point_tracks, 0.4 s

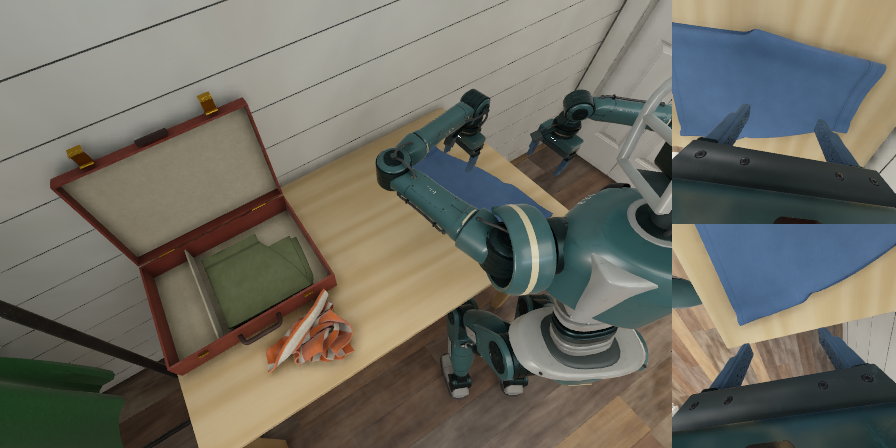R 636 -191 1063, 9 53 84, -49 -71 50, 92. L 386 -208 1098, 9 53 84, -50 -71 50, 90. Base. Camera 1006, -9 -54 -84
0: (561.2, 130.8, 0.961)
1: (557.9, 172.1, 1.035)
2: (529.0, 149.3, 1.091)
10: (466.0, 128.3, 0.997)
11: (445.8, 146.7, 1.125)
12: (469.3, 168.2, 1.070)
base: (0.000, 0.000, 0.000)

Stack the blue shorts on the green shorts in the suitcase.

0: (561.3, 129.1, 0.958)
1: (557.9, 170.7, 1.032)
2: (529.1, 147.8, 1.087)
10: (466.1, 128.9, 0.988)
11: (445.9, 147.8, 1.116)
12: (469.6, 169.4, 1.060)
